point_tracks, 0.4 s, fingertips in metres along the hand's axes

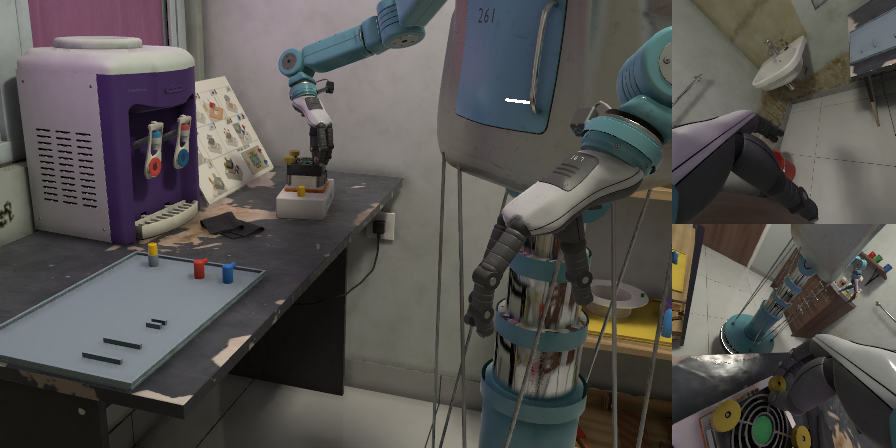R -39 -153 1516, -2 95 31, 39 29 -87, 18, tips 14 30 124, 24 63 125, 6 63 124. L 172 70 581, -2 95 31, 90 -12 42, 96, tips 15 12 123, 21 -106 124, 4 -106 125. Base. Camera 1163, 2 -95 -31
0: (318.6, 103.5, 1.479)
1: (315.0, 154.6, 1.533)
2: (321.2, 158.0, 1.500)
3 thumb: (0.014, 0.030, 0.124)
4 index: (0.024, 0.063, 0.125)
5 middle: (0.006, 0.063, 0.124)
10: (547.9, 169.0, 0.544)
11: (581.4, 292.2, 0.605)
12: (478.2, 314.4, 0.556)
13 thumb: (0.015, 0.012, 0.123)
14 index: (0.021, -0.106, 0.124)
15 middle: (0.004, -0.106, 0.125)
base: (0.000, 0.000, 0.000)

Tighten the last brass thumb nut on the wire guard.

0: (318.9, 103.8, 1.479)
1: (320.8, 155.8, 1.526)
2: (316.2, 157.6, 1.506)
3 thumb: (0.017, 0.043, 0.121)
4 index: (0.023, 0.057, 0.123)
5 middle: (0.006, 0.060, 0.123)
10: (548.2, 169.1, 0.544)
11: (581.6, 292.3, 0.604)
12: (478.4, 314.5, 0.556)
